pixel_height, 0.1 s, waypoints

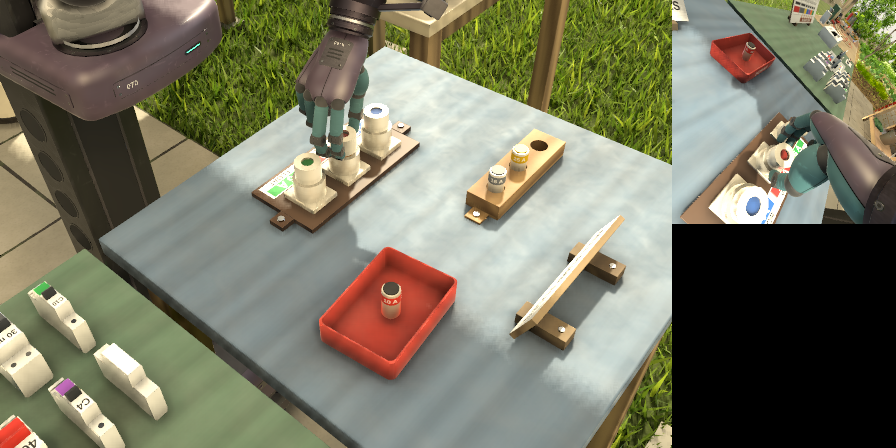R -17 594 757, 0 100 0, -48 0 -88, 41, tips 15 19 124, 24 74 125, 7 75 125, -10 40 66, -22 39 60. Camera 659, -3 71 71, 100 5 0

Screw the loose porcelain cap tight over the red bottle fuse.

R343137065499389500501t500499500i500500500m500501499r500500499l500500500
